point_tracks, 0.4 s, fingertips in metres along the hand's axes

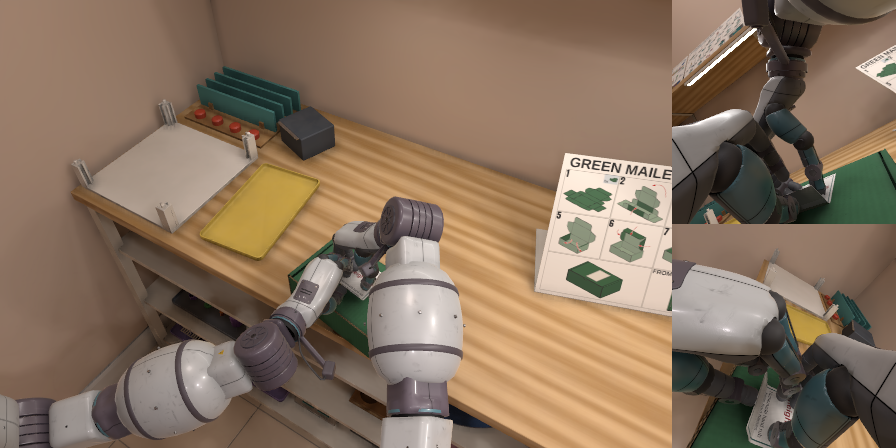R 43 104 1110, 5 69 72, -64 -53 56, 29, tips 22 33 154, 29 82 154, 5 83 154. L 14 110 1074, 36 2 93, -24 97 8, 10, tips 22 -36 153, 24 -78 155, 9 -54 93. Base. Camera 1770, -4 -69 -72
0: (354.8, 233.8, 1.024)
1: (364.3, 281.1, 1.096)
2: (348.4, 267.2, 1.123)
3 thumb: (0.022, 0.033, 0.154)
4 index: (0.029, 0.082, 0.154)
5 middle: (0.005, 0.083, 0.154)
10: (318.3, 284.3, 0.962)
11: (340.0, 286.2, 1.076)
12: (343.8, 271.6, 1.073)
13 thumb: (0.022, -0.036, 0.153)
14 index: (0.024, -0.078, 0.155)
15 middle: (0.009, -0.054, 0.093)
base: (0.000, 0.000, 0.000)

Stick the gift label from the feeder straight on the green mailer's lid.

0: (354.9, 236.9, 1.030)
1: (364.2, 283.7, 1.102)
2: (348.4, 270.0, 1.129)
3 thumb: (0.021, 0.034, 0.154)
4 index: (0.030, 0.083, 0.154)
5 middle: (0.006, 0.083, 0.154)
10: (318.1, 283.7, 0.962)
11: (340.1, 284.9, 1.075)
12: (343.5, 271.7, 1.073)
13 thumb: (0.021, -0.039, 0.153)
14 index: (0.024, -0.079, 0.155)
